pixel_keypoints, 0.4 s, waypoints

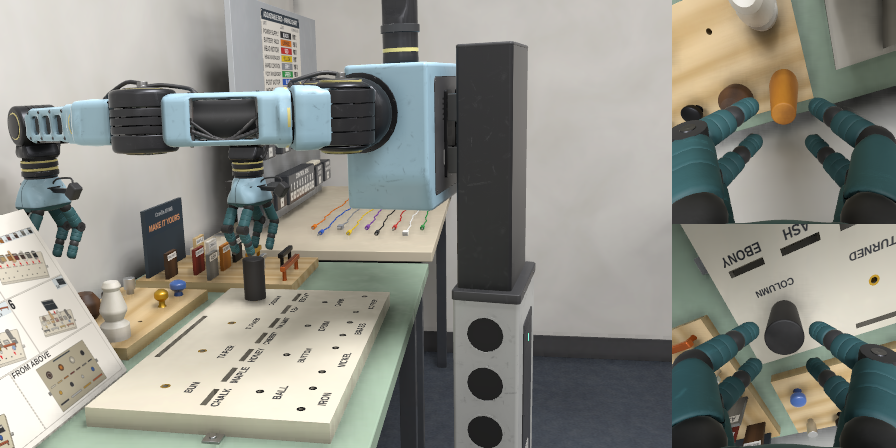R -162 40 1365, 4 98 19, -53 18 -83, 41, tips 19 -28 131, 19 29 131, -19 29 131, -19 -29 131. L -493 51 1217, 4 98 19, -51 18 -84, 40, tips 19 28 131, 19 -29 131, -19 -28 131, -19 28 131. Base. Camera 1238, -4 -98 -19

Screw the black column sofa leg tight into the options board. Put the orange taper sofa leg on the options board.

R414476508428561509406572506t500500500i500500500m500500500r500500500 L210493511205600512232587509t499501500i500500500r500501500 B500500500
